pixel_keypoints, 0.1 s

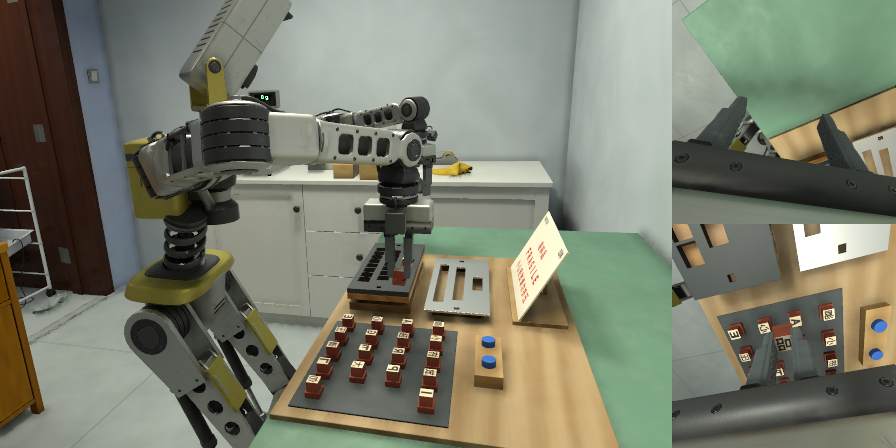R 109 79 875, 4 96 27, 96 3 -27, 16. L 211 -95 1363, 5 96 28, 56 21 -80, 80. Base. Camera 448, -5 -96 -28

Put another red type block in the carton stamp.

R564454565558548562572550565 L577379500 B500500500
